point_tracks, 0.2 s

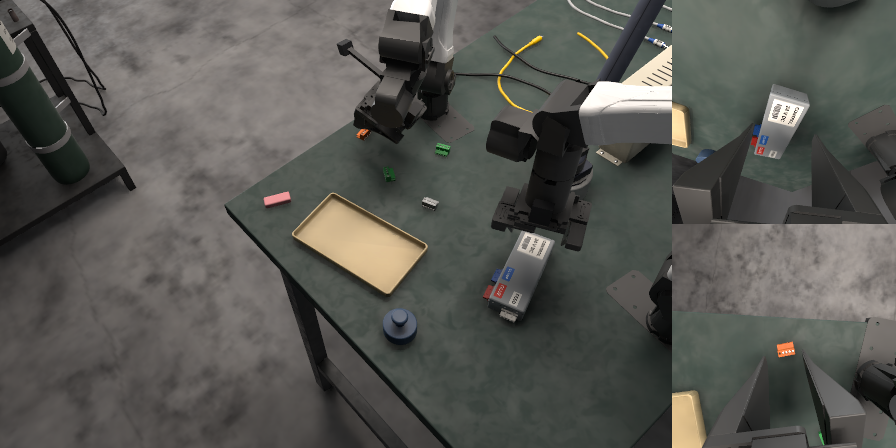R 55 -211 1173, -17 38 91, 59 -70 41, 45. L 320 12 954, 1 77 64, 91 26 -33, 75. Camera 873, -10 -60 -80
0: (377.7, 77.5, 1.064)
1: (353.6, 125.2, 1.160)
2: (372.5, 104.3, 1.186)
10: (554.1, 167.8, 0.878)
11: (568.1, 238.9, 0.938)
12: (507.1, 222.8, 0.969)

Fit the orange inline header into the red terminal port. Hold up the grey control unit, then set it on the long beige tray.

0: (379.1, 81.1, 1.073)
1: (355.1, 128.5, 1.168)
2: (373.5, 107.4, 1.195)
10: (553.5, 170.5, 0.883)
11: (567.4, 240.9, 0.944)
12: (506.8, 224.9, 0.975)
